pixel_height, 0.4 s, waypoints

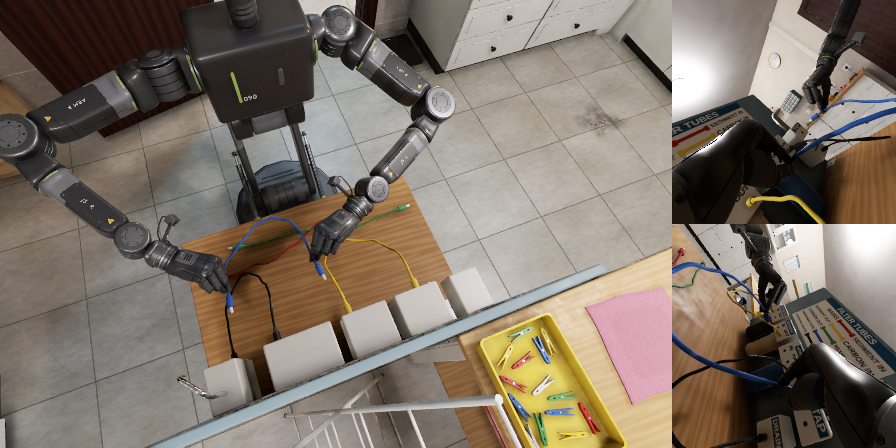R -247 841 177, 40 77 -49, 90 -44 5, 0, tips 13 42 124, 17 51 125, 7 45 63, -10 43 56, -22 41 51. L -32 843 258, -38 62 -68, 54 75 39, 0, tips 14 -39 125, 16 -55 126, 6 -45 62, -10 -43 56, -22 -42 51. Base. Camera 1048, 2 93 38, 100 -2 0

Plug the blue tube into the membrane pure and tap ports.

R213308206506484512500t506536481i507465479m500500501r500500500l501499501 L291282202479516509500t506458476i509543473m500500500r500500500l501500501 B500500500
